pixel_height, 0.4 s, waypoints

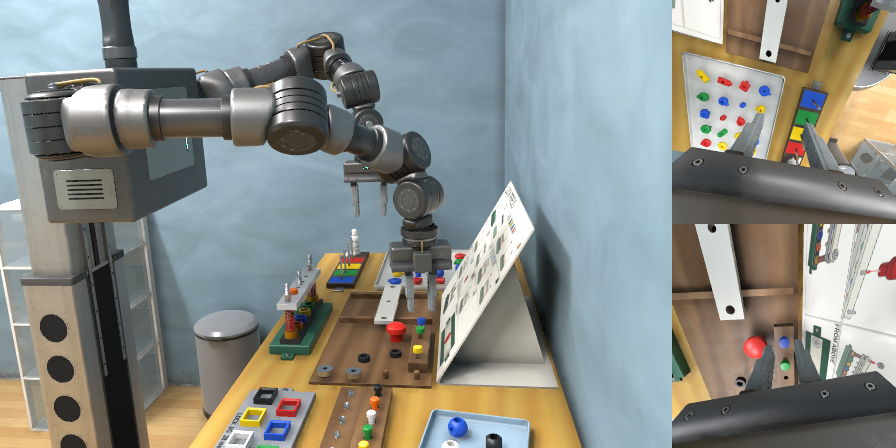R 138 434 1137, 0 100 1, 100 0 0, 27. L 64 321 1481, 1 100 0, -98 1 18, 54. Base. Camera 502, -1 23 97, 100 6 0

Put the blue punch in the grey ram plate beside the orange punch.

R421316043500500500500 L369210181 B500500500
